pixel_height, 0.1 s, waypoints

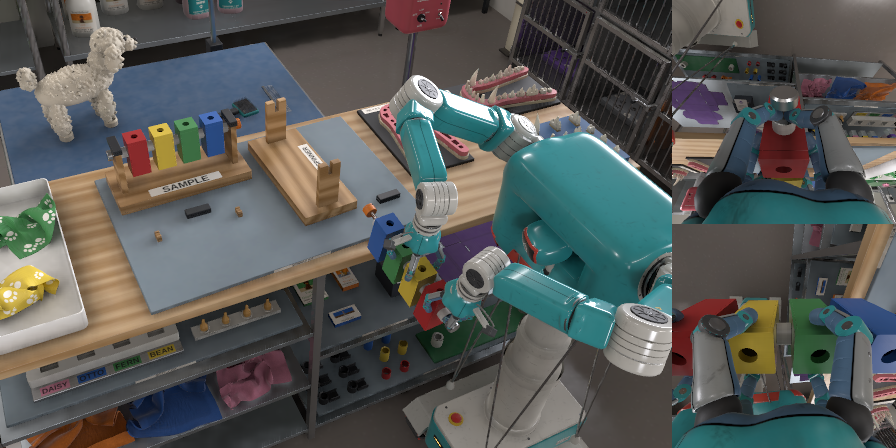R 232 1086 1037, -8 99 13, 27 -11 96, 74, tips 0 -45 123, 43 0 123, 0 43 123, -42 0 123. L 301 1123 916, -16 96 25, -27 20 -94, 36, tips 0 9 121, 10 0 123, 0 -40 123, -39 0 122. Base. Camera 1256, 4 69 73, 100 -6 0

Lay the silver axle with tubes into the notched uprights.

R412259171500501500485t500504500i493500499m500493499r508500499 L447314135502500502485t502478485i463508466m508543477r543503475 B501500500
